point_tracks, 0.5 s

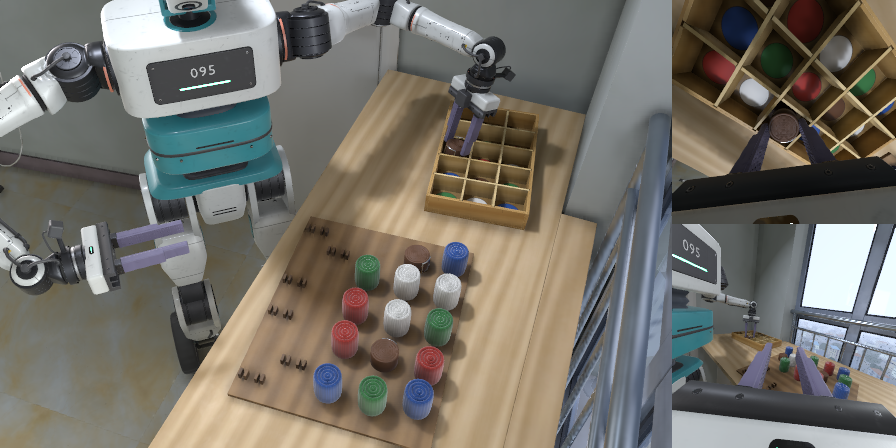R -289 25 1200, 94 -25 23, 34 69 -64, 44. L 314 -208 1680, -16 74 65, 53 62 -58, 54. Base. Camera 1935, 0 -68 -73
0: (111.9, 253.5, 1.172)
1: (175.0, 224.7, 1.221)
2: (181.5, 249.1, 1.180)
10: (470.4, 102.5, 1.602)
11: (465.8, 150.6, 1.658)
12: (447.5, 134.7, 1.701)
base: (0.000, 0.000, 0.000)

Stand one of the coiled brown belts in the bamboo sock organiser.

0: (111.9, 253.8, 1.172)
1: (175.0, 224.9, 1.221)
2: (181.5, 249.3, 1.180)
10: (464.9, 105.2, 1.599)
11: (465.1, 151.3, 1.664)
12: (447.9, 136.2, 1.705)
